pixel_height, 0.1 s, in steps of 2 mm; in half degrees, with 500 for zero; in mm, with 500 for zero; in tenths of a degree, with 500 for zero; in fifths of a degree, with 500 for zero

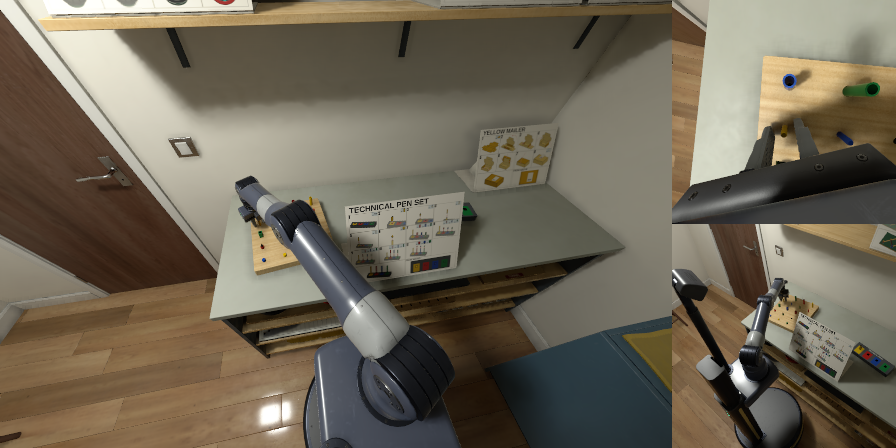R -328 721 630, -13 98 17, 77 -1 63, 30. Base. Head -9 49. Camera 1598, 0 76 65, 100 0 0

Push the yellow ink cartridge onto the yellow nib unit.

R258221438500500500472 B500500500
